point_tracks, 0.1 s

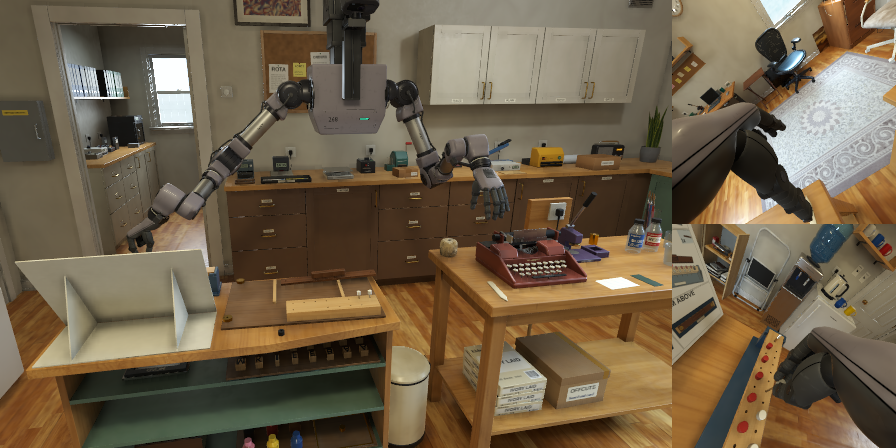R -625 108 1306, 1 96 30, -100 1 0, 3, tips 15 37 124, 21 54 126, 5 56 125, -12 43 56, -28 40 50. L 471 -43 1301, 1 95 30, -18 -29 94, 96, tips 15 12 123, 26 -105 124, 5 -106 125, -16 -106 122, -40 -102 103. Base. Camera 1478, -1 -95 -30
0: (136.8, 220.9, 1.271)
1: (146.1, 256.3, 1.306)
2: (138.9, 256.3, 1.306)
3: (0.015, 0.037, 0.124)
4: (0.021, 0.054, 0.126)
5: (0.005, 0.056, 0.125)
6: (-0.012, 0.043, 0.056)
7: (-0.028, 0.040, 0.050)
10: (484.7, 173.0, 1.265)
11: (471.9, 205.3, 1.355)
12: (490.5, 214.7, 1.246)
13: (0.015, 0.012, 0.123)
14: (0.026, -0.105, 0.124)
15: (0.005, -0.106, 0.125)
16: (-0.016, -0.106, 0.122)
17: (-0.040, -0.102, 0.103)
base: (0.000, 0.000, 0.000)

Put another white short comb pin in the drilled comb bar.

0: (136.9, 221.4, 1.272)
1: (145.6, 256.7, 1.307)
2: (139.4, 256.8, 1.307)
3: (0.016, 0.050, 0.120)
4: (0.020, 0.046, 0.123)
5: (0.005, 0.049, 0.122)
7: (-0.027, 0.039, 0.051)
